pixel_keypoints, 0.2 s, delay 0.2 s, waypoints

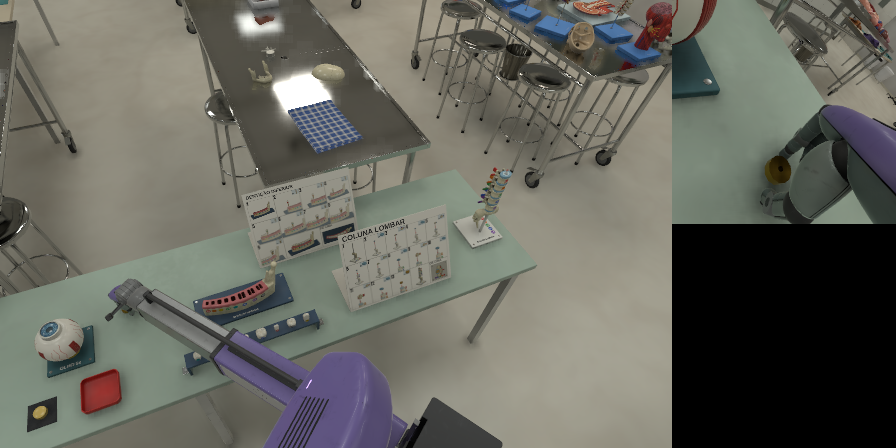R -742 297 1519, -3 65 76, -80 -47 37, 20, tips 15 18 122, 15 70 123, 7 36 87, -8 31 78, -18 32 70. Base. Camera 1390, 3 -65 -76

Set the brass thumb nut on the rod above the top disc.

R278597500293627501288620498t500508499i501491499m500500500r500500500l501499500 B500500500
